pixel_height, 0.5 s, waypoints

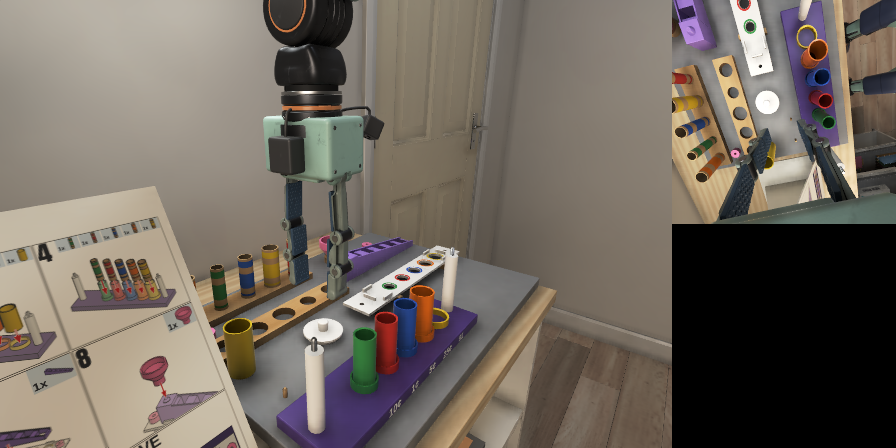R -25 200 415, 0 100 0, 78 0 -63, 48. Base. Camera 345, 0 32 95, 100 1 0

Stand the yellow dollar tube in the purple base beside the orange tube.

R234301117500495501499 B500500500
